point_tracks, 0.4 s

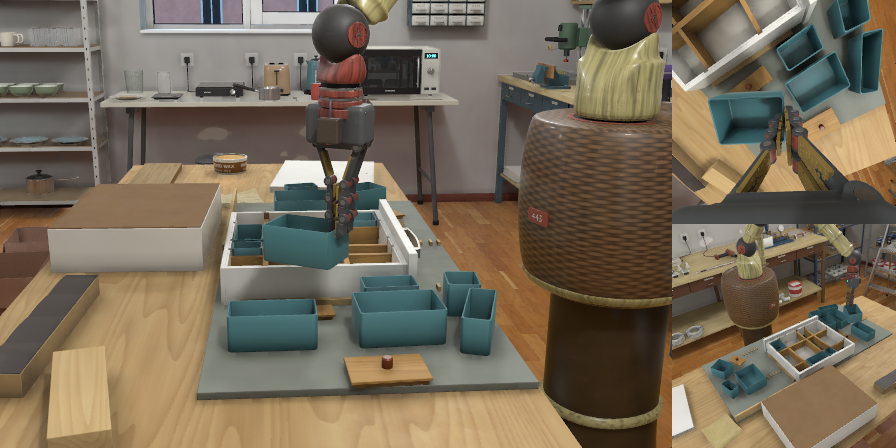R 5 -2 1180, -1 96 27, 92 11 -38, 2. Base. Camera 509, 0 -96 -27
0: (339.1, 143.0, 1.148)
1: (331.8, 220.9, 1.184)
2: (345.3, 222.5, 1.176)
base: (0.000, 0.000, 0.000)

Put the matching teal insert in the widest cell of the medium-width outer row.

0: (348.3, 131.9, 1.236)
1: (343.0, 204.2, 1.276)
2: (352.5, 206.3, 1.263)
